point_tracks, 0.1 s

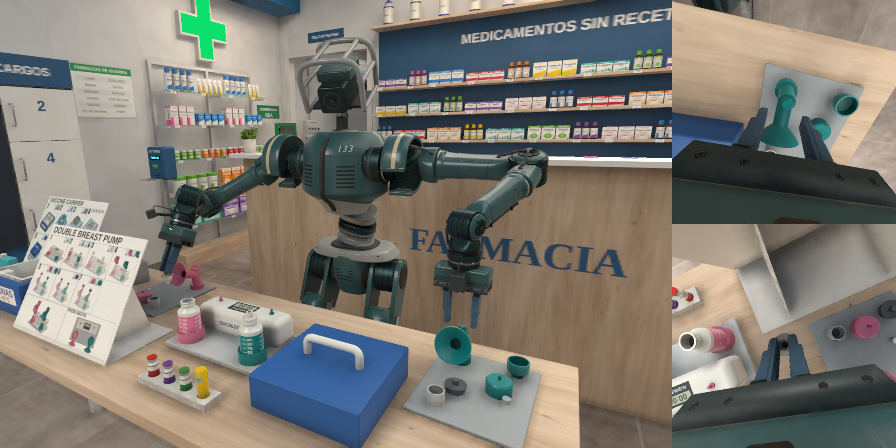R -469 122 1120, -27 96 -12, -77 -13 63, 14. L 269 205 874, 2 97 22, 84 11 -53, 46. Base. Camera 522, -2 -97 -23
0: (179.1, 225.7, 1.135)
1: (168.6, 268.4, 1.109)
2: (162.5, 266.0, 1.131)
10: (462.6, 264.9, 0.847)
11: (475.2, 321.2, 0.856)
12: (444.7, 314.3, 0.891)
base: (0.000, 0.000, 0.000)

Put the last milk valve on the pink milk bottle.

0: (186.8, 223.2, 1.100)
1: (176.4, 267.0, 1.077)
2: (171.8, 265.7, 1.088)
10: (462.7, 264.9, 0.847)
11: (475.3, 321.3, 0.856)
12: (444.8, 314.3, 0.891)
